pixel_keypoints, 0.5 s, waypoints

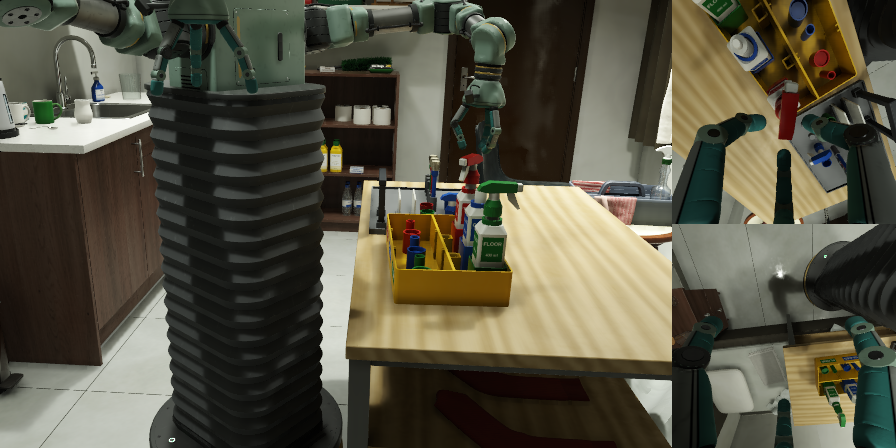R -212 -223 941, -1 95 32, 66 -23 72, 142, tips 0 -82 147, 71 41 147, -71 41 147. L 330 -185 1387, -8 95 30, -99 -10 6, 48, tips 0 32 146, 27 -16 146, -28 -16 146. Base. Camera 525, 1 -95 -31

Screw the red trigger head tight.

R362169500 L642302510633383482642378530t500500500i500500500m500500500 B500500500
